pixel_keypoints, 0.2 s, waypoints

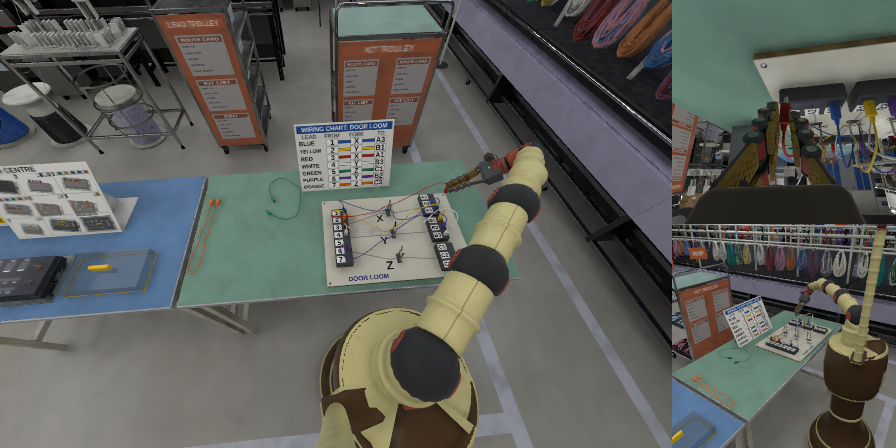R 502 -159 1046, -73 33 59, -4 85 -53, 12. Base. Head -13 57. Camera 897, 0 -54 -84

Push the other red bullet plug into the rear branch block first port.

R636432505605444491605449497 B500499500 E499500
